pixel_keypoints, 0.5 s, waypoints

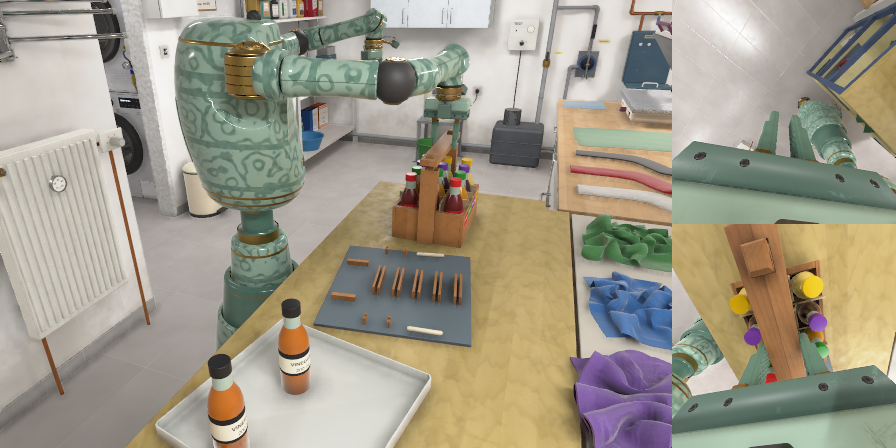R 292 -215 1297, 1 91 41, 92 15 -37, 41. L 139 -525 1790, 2 91 42, 9 42 -90, 16. Base. Camera 1440, -2 -91 -42

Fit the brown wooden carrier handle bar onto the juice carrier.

R610320505597386503616388506 L536238500537290500535288500 B500500500
